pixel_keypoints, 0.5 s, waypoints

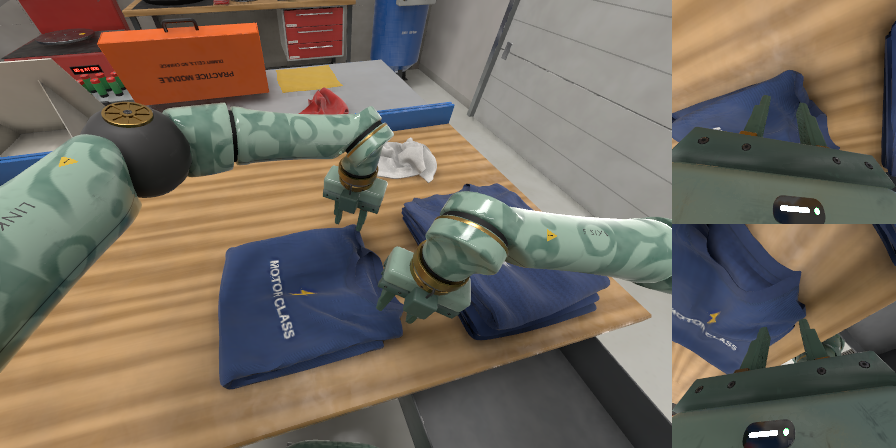R 101 140 443, -21 63 75, 92 39 -7, 42. L 29 -6 581, -7 62 78, 93 32 -16, 38. Base. Head 3 49. Camera 1335, 0 -66 -75

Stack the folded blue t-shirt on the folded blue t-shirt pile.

R582585501537610527570650495 L512432525522506499499486528 B500500500
